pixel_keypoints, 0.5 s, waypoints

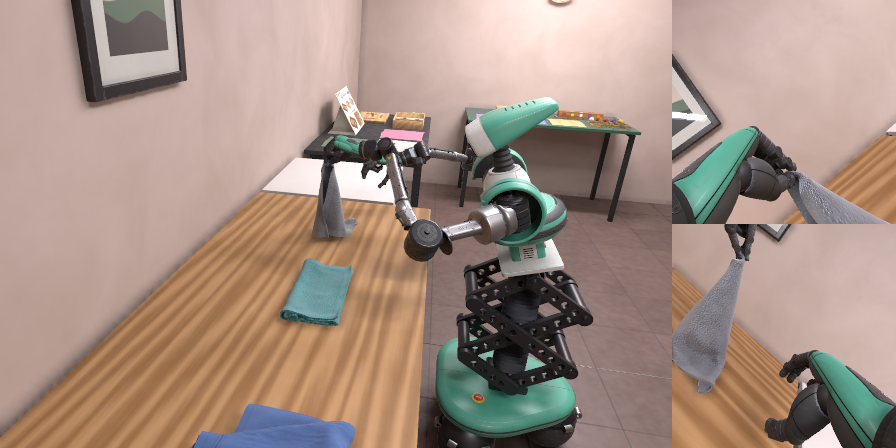R 144 -173 1957, -54 79 31, -84 -48 -25, 60, tips 15 9 124, 24 84 125, 6 84 125, -10 40 66, -21 39 60. L -25 -216 1660, -65 53 54, 62 78 -1, 0, tips 15 -36 125, 25 -50 125, 2 -47 125, -10 -43 56, -22 -42 51. Base. Camera 1540, 3 -92 -39

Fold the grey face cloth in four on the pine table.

R553396500543440499528427501t500500500i500500500m500500500r500500499l500500500 L516369500494406500490399500t503476490i496510496m502509495r500500500l500500500 B500500500
